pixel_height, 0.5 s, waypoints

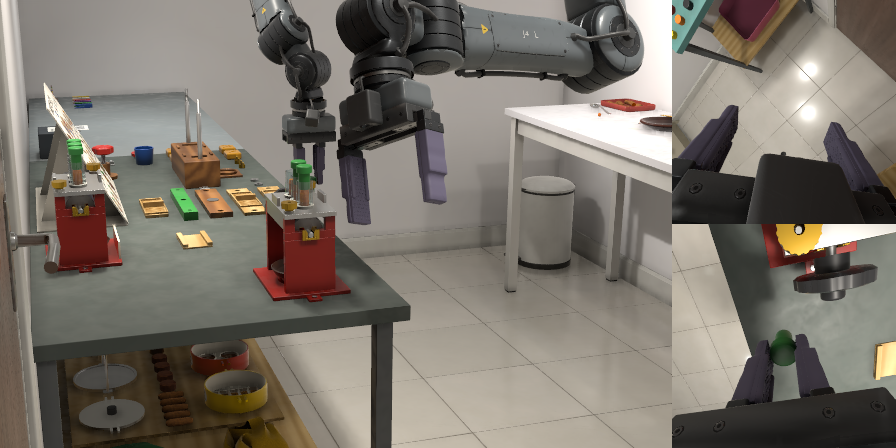R -54 438 1901, 0 100 -1, -96 0 -28, 26. L 62 265 1031, 9 88 -46, -72 38 58, 94. Base. Camera 593, 0 27 96, 100 0 0

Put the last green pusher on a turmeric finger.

R296138251500500500474 L394201329 B500500500
